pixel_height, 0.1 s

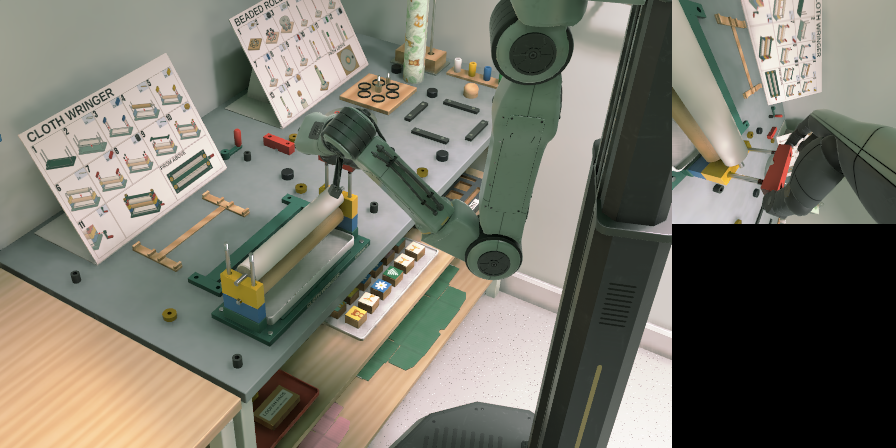R -1 908 1379, 39 70 60, -84 -1 54, 51, tips 19 8 149, 20 103 150, 8 54 76, -13 51 68. Base. Camera 1119, 0 62 79, 100 0 0

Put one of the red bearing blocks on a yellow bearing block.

R335157208500500500484t501518499i501483500m500500501r500499500 B500500500
